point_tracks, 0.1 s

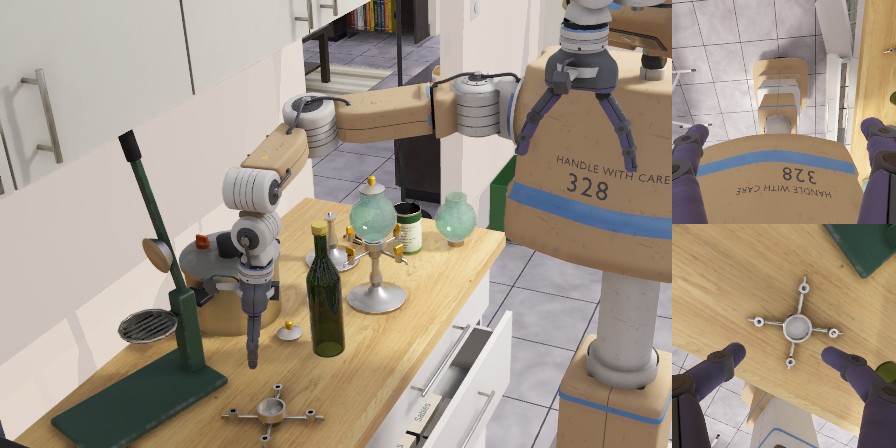R -144 214 1528, -6 87 48, -2 -49 87, 65, tips 0 -41 146, 0 40 147. L 324 -95 1175, 6 88 46, -86 -19 47, 126, tips 0 75 146, 0 -74 147. Base. Camera 1082, -6 -89 -46
0: (254.4, 287.8, 1.470)
1: (251.8, 359.9, 1.491)
2: (254.8, 330.6, 1.565)
3: (0.000, -0.041, 0.146)
4: (0.000, 0.040, 0.147)
10: (580.5, 66.8, 1.120)
11: (522.3, 144.9, 1.210)
12: (629.6, 160.8, 1.141)
13: (0.000, 0.075, 0.146)
14: (0.000, -0.074, 0.147)
base: (0.000, 0.000, 0.000)

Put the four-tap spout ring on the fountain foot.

0: (254.3, 287.4, 1.472)
1: (251.7, 359.6, 1.492)
2: (254.7, 330.3, 1.567)
4: (0.000, 0.041, 0.147)
10: (579.7, 66.4, 1.121)
11: (521.8, 144.5, 1.211)
12: (628.9, 160.3, 1.142)
base: (0.013, 0.009, 0.034)
